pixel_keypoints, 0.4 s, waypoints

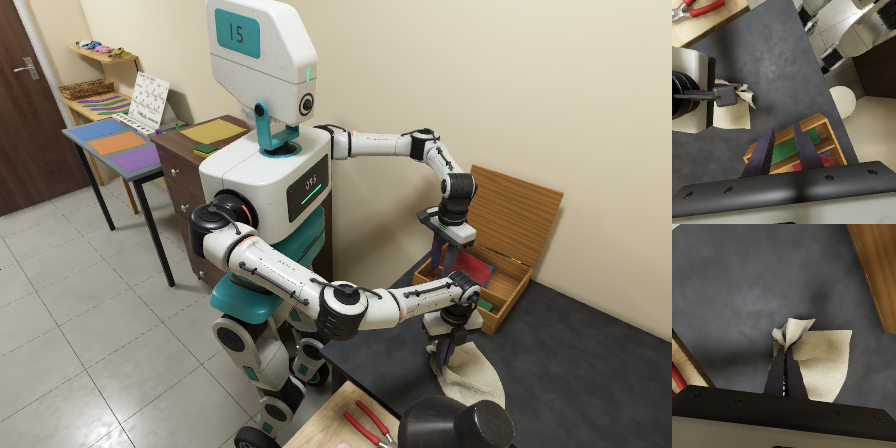R 273 350 975, -1 82 58, 98 -11 16, 3. L 282 124 1025, 0 82 58, -49 -50 71, 34. Base. Camera 883, 0 -82 -58

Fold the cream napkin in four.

R593636536582682534590681532 L617513519604556518616575517 B500500500
